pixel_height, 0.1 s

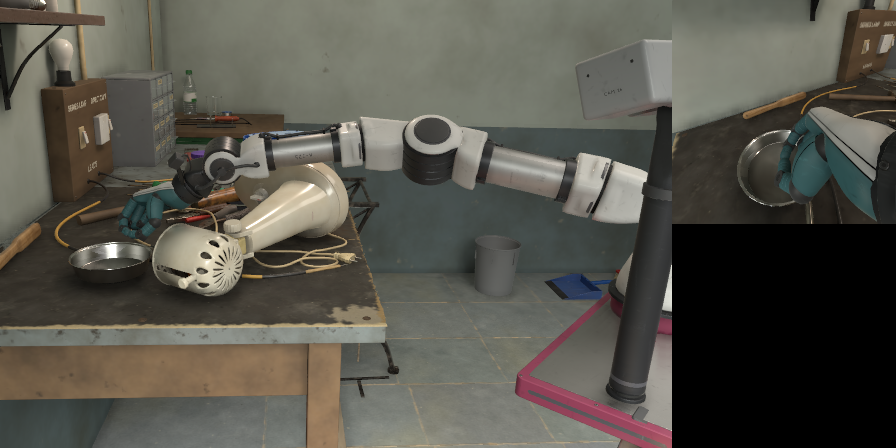R -380 380 1068, -43 80 -43, -74 -4 67, 0, tips 18 38 106, 20 51 107, 7 45 65, -10 42 58. Camera 457, 1 30 95, 100 -3 0

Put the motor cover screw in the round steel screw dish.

R122245061499500501501t501503499i500497498m500500500r500500500
